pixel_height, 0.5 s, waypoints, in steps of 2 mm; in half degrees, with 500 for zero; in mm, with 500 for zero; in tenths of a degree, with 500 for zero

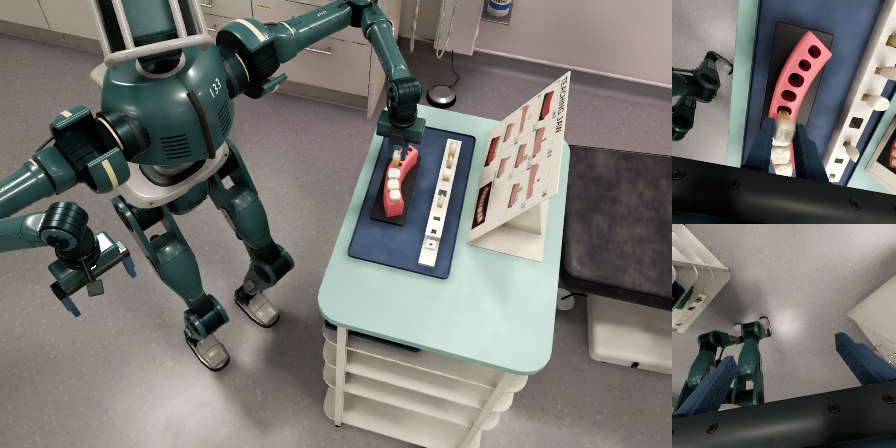R -425 1010 570, 0 100 0, -72 0 -69, 110. L 172 1169 1065, 1 100 0, 96 -1 -29, 22. Base. Camera 2122, 1 81 58, 100 -1 0

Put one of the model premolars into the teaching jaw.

L395163458499501501478 B500500500
